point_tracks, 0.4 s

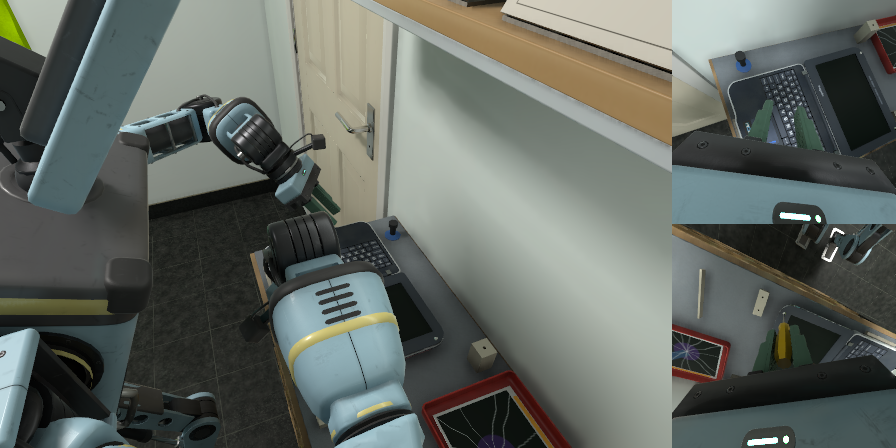R -30 183 598, 3 76 65, -83 -34 44, 19. L -9 -19 824, 65 65 39, -19 64 -75, 31. Base. Camera 663, -3 -76 -65
0: (308.4, 294.7, 0.519)
1: (325.4, 353.2, 0.589)
2: (304.0, 340.7, 0.606)
10: (289.5, 172.4, 0.777)
11: (328.0, 221.6, 0.805)
12: (332.9, 206.0, 0.843)
base: (0.000, 0.000, 0.000)

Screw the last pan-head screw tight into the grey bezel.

0: (308.6, 297.2, 0.523)
1: (320.2, 352.0, 0.597)
2: (309.3, 345.6, 0.605)
10: (289.6, 172.3, 0.777)
11: (328.1, 221.5, 0.805)
12: (333.0, 206.0, 0.843)
